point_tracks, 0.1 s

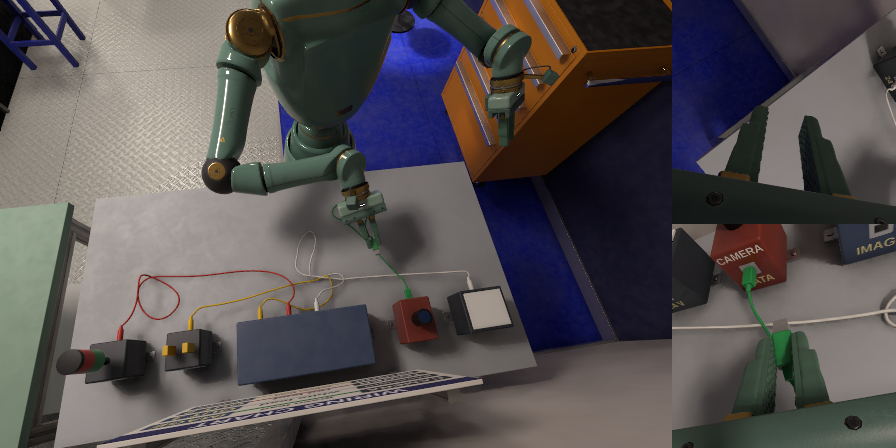R 95 46 792, 33 90 27, -94 33 5, 14. L 436 -219 793, 28 81 52, -64 56 -53, 26. Base. Camera 840, 4 -39 -92
0: (357.5, 197.4, 0.761)
1: (378.5, 238.7, 0.792)
2: (366.0, 243.1, 0.793)
10: (505.9, 88.8, 0.731)
11: (502.5, 141.1, 0.780)
12: (508.7, 133.6, 0.805)
base: (0.000, 0.000, 0.000)

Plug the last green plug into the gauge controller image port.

0: (345.0, 210.7, 0.756)
1: (360.9, 254.1, 0.787)
2: (353.3, 256.2, 0.787)
10: (498.4, 92.3, 0.750)
11: (503.5, 141.2, 0.798)
12: (509.4, 132.0, 0.820)
